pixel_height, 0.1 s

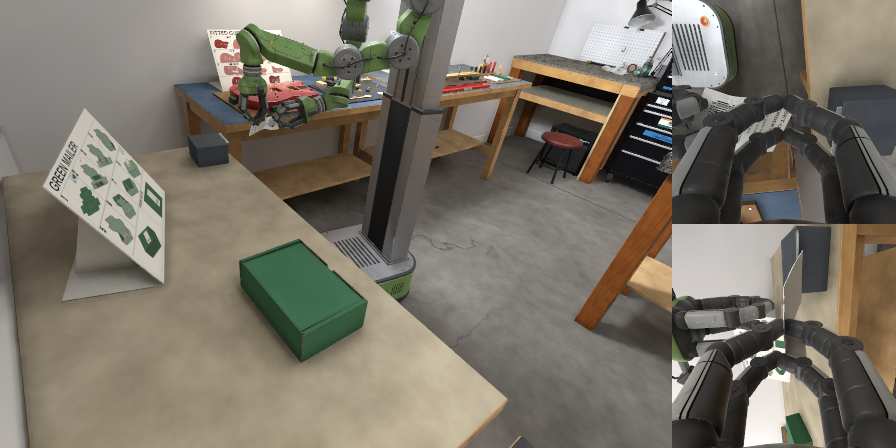R -168 458 1324, -85 27 -44, 24 96 12, 0, tips 19 -4 145, 18 5 145, -18 -1 143, -18 -8 148. L -245 452 1285, 0 100 -1, -89 0 -45, 0, tips 19 5 146, 18 -8 146, -18 -7 146, -18 6 146. Base. Camera 611, 5 56 83, 100 -9 0

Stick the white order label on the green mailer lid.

R277119154500500500500t500528480i500461469m500465470r500546461 L253119159500500500500t500497498i500504498m500505498r500497499 B508517504
